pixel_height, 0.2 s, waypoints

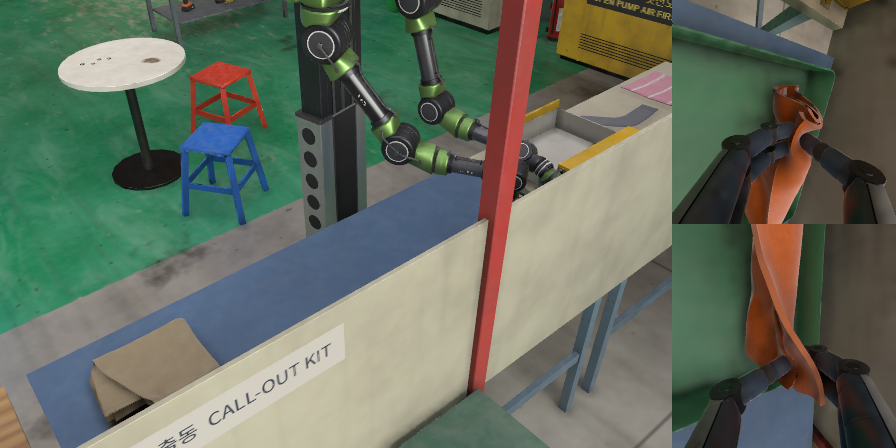R 511 1248 1534, 33 86 -38, 57 -50 -65, 0, tips 0 -1 141, 12 15 145, -12 17 144. L 679 1247 1682, 30 86 -40, 58 -50 -64, 4, tips 0 24 143, 12 3 144, -12 2 145. Base. Camera 1367, -2 60 80, 100 4 0

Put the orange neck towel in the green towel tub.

R511245100505502505500t500521486i500478490m500480492 L554215100505500505496t500471487i500518488m500521487 B500500500
